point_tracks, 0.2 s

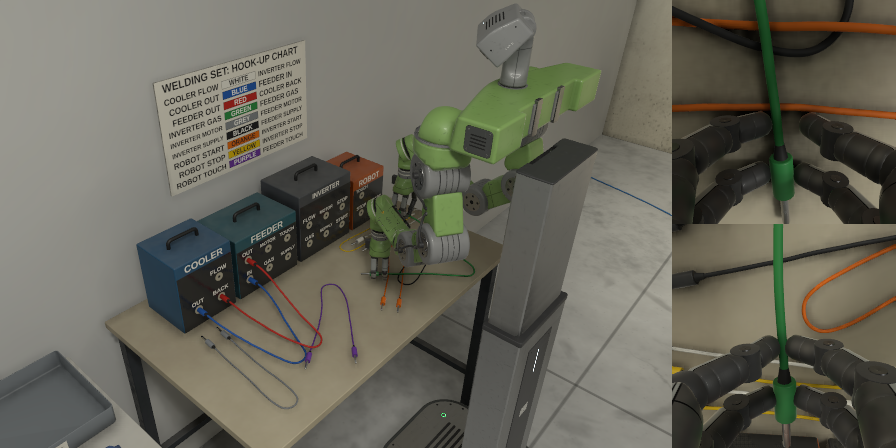R 240 -41 2134, -1 85 53, -59 43 -69, 2, tips 19 -9 147, 18 9 147, -18 13 145, -18 -12 145. L 148 166 2015, 3 85 53, -14 53 -84, 16, tips 18 17 145, 18 -16 145, -18 -16 144, -18 15 144. Base. Camera 1227, 1 -85 -53
0: (404.7, 181.8, 2.070)
1: (403.9, 210.2, 2.141)
2: (400.8, 212.8, 2.126)
3: (0.019, -0.009, 0.147)
4: (0.018, 0.009, 0.147)
5: (-0.018, 0.013, 0.145)
6: (-0.018, -0.012, 0.145)
10: (379.4, 242.8, 1.951)
11: (378.5, 275.7, 1.999)
12: (379.3, 269.2, 2.030)
13: (0.018, 0.017, 0.145)
14: (0.018, -0.016, 0.145)
15: (-0.018, -0.016, 0.144)
16: (-0.018, 0.015, 0.144)
base: (0.000, 0.000, 0.000)

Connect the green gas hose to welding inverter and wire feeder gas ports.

0: (404.5, 181.8, 2.070)
1: (403.6, 210.3, 2.141)
2: (400.8, 212.6, 2.127)
3: (0.019, 0.020, 0.128)
4: (0.018, -0.032, 0.118)
5: (-0.018, -0.024, 0.122)
6: (-0.018, 0.025, 0.121)
10: (379.3, 243.1, 1.952)
11: (378.7, 274.5, 2.007)
12: (379.1, 271.0, 2.024)
13: (0.018, -0.004, 0.136)
14: (0.018, 0.012, 0.130)
15: (-0.018, 0.011, 0.131)
16: (-0.018, -0.013, 0.130)
